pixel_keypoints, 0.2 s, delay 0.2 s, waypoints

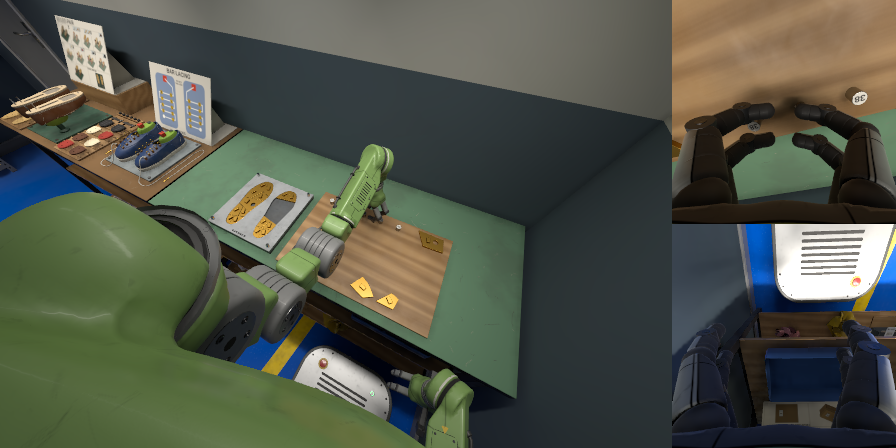R 240 507 681, 0 58 81, -89 -37 26, 126, tips 18 -74 147, 18 74 147, -18 74 147, -18 -74 147. L 125 -39 847, 4 55 83, -68 -59 43, 19, tips 19 18 130, 18 -17 130, -18 -17 131, -18 17 130. Base. Head 27 54. Camera 1535, 0 -58 -81

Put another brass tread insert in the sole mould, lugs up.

R591751500602770500555729500i500500500m500500500r500500500 L569465466557493468567499474t500500500i500500500m500500500r500500500 B500500500 E499500
